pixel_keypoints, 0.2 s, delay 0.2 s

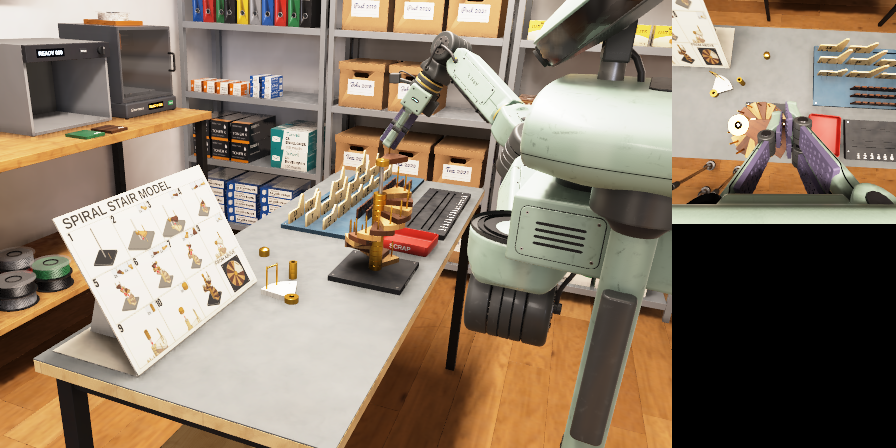R 130 -202 1403, -51 74 44, 32 -31 90, 3. Base. Camera 604, 4 -94 -34

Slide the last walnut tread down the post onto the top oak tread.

R581314501552376503554375498 B500500500
